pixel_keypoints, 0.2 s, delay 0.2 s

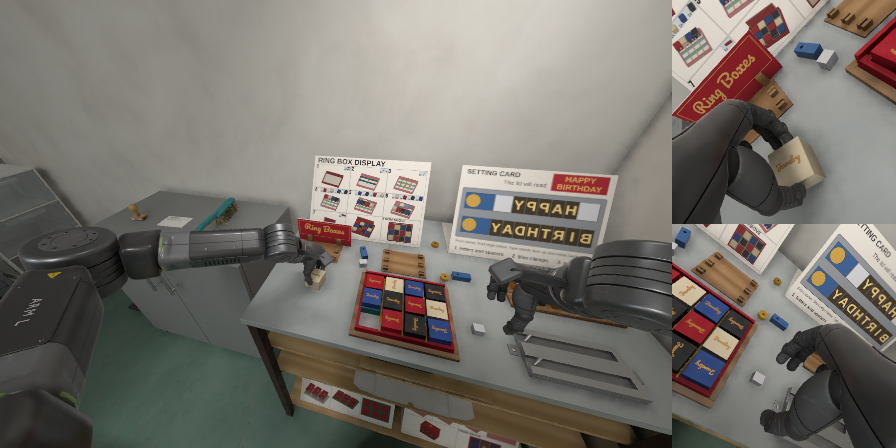R 306 158 410, 1 82 57, 26 -56 79, 54, tips 15 12 124, 24 81 126, 7 81 125, -10 40 66, -21 39 60. L -61 147 666, 2 81 58, -40 54 -74, 45, tips 15 -15 124, 24 -75 126, 7 -76 126, -10 -40 65, -21 -40 59. Base. Head 15 31. Camera 543, -2 -82 -58

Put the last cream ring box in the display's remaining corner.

R697557500672655500659603500t500500500i500500500m500500500r500500500l500500500 L476506446475566460484549444t501490499i500505499m500505499r500500495l501500496 B500500500
